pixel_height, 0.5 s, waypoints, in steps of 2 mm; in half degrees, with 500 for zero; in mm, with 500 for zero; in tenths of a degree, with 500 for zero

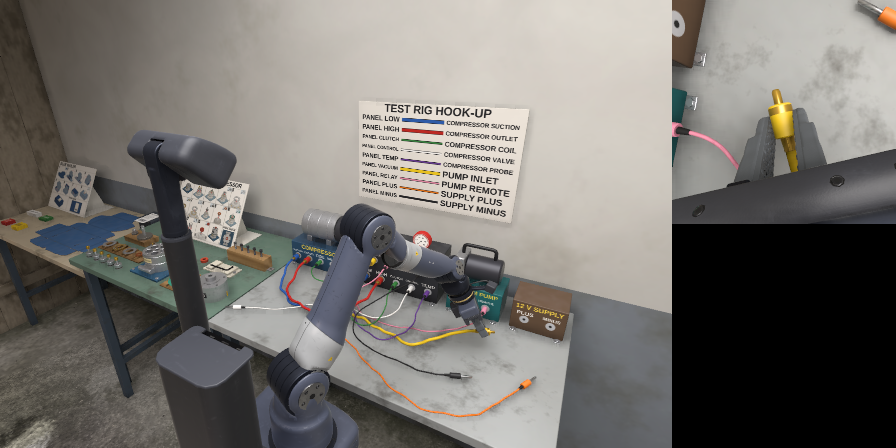R 395 758 931, 50 86 -6, -12 0 -99, 19. Base. Camera 1643, -1 41 91, 100 3 0

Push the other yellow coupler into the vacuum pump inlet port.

R464313445500432500481
